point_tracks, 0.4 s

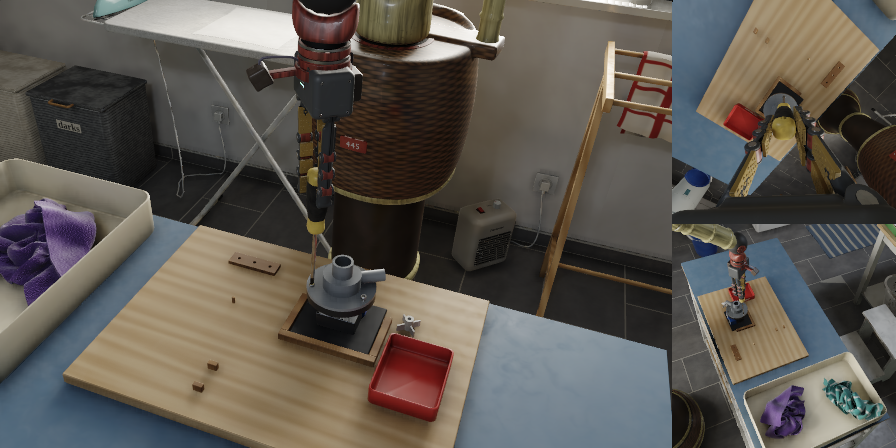R -23 -53 880, -5 81 59, -33 -57 76, 31. Camera 759, 4 -81 -59
0: (321.1, 104.0, 0.810)
1: (323.8, 194.2, 0.861)
2: (312.4, 174.8, 0.900)

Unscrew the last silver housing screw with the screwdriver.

0: (317.5, 105.7, 0.815)
1: (321.6, 187.3, 0.882)
2: (308.8, 183.1, 0.889)
